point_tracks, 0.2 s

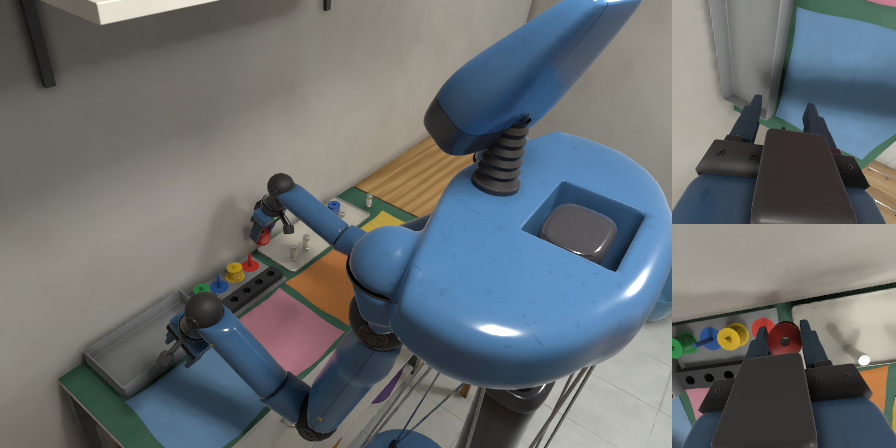R -230 28 1613, -35 58 73, 61 -45 65, 44. L -354 288 1207, -42 53 74, 67 73 -14, 60. Base. Camera 1113, 7 -80 -60
0: (270.1, 208.3, 1.525)
1: (252.3, 236.9, 1.592)
2: (267.1, 227.3, 1.634)
10: (191.8, 329.3, 1.118)
11: (191.6, 362.4, 1.201)
12: (169.7, 335.7, 1.213)
base: (0.000, 0.000, 0.000)

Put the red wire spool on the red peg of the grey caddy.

0: (264.1, 212.8, 1.509)
1: (246.9, 241.0, 1.578)
2: (260.7, 232.1, 1.616)
10: (191.9, 329.2, 1.118)
11: (191.7, 362.3, 1.201)
12: (169.7, 335.6, 1.213)
